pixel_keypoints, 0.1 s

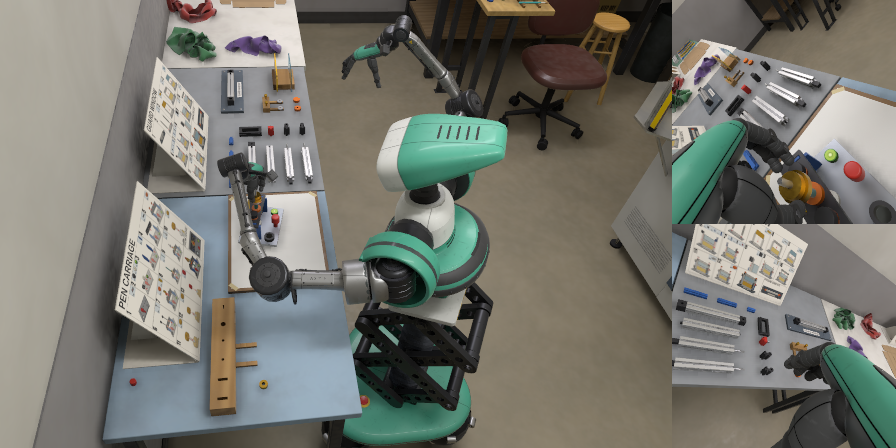R 83 -467 1748, -6 68 73, -92 -31 22, 96, tips 15 -12 123, 21 106 124, 4 106 125, -13 107 122, -28 104 102. L -242 -93 1616, -6 67 74, -24 71 -67, 37, tips 15 -21 124, 24 -73 126, 6 -73 125, -10 -41 63, -22 -40 56. Base. Camera 1286, 6 -68 -73

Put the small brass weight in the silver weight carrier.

R528233500 L417400491415457489422435493t500501500i500500500m500500501r500500501l500500501 B500500500
